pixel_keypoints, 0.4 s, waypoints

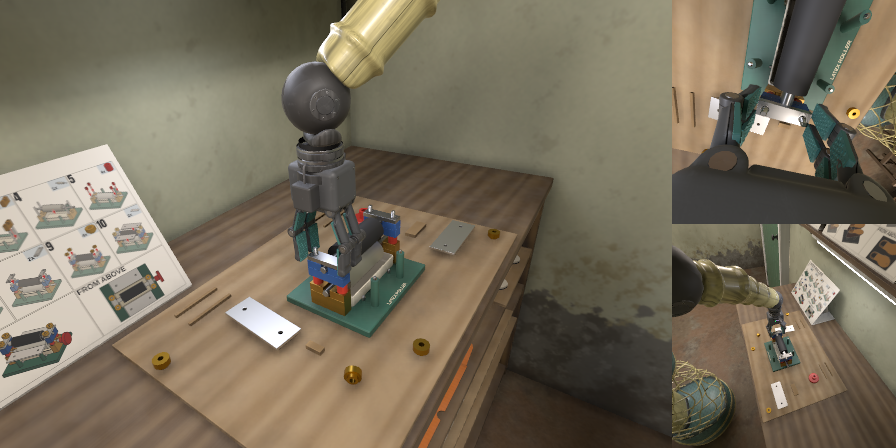R -13 44 608, 5 87 48, 82 24 -52, 67. Base. Camera 464, -5 -87 -48

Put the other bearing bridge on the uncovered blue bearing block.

R485434501465528507518555494 B500500500
